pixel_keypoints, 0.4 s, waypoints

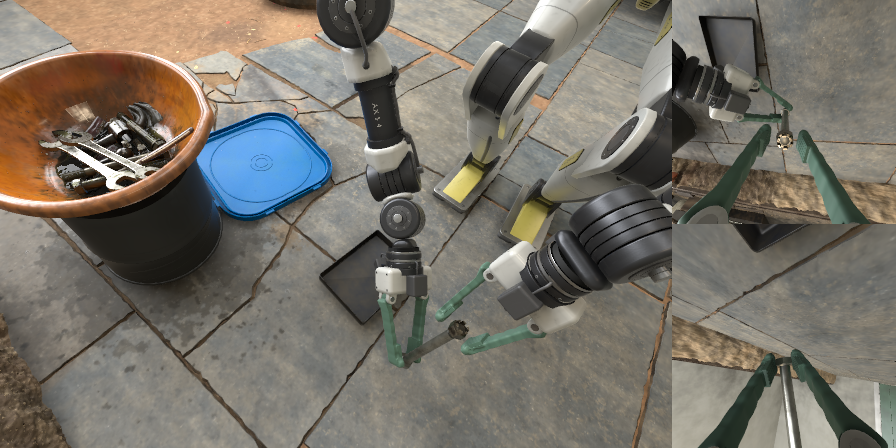R 125 240 614, 1 100 -1, 88 0 48, 23. L 185 155 504, -39 58 72, 57 76 -31, 41. Camera 747, 8 -55 -83

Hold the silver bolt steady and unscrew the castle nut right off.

R567595500563696508571692491 L685602499623681477622626521
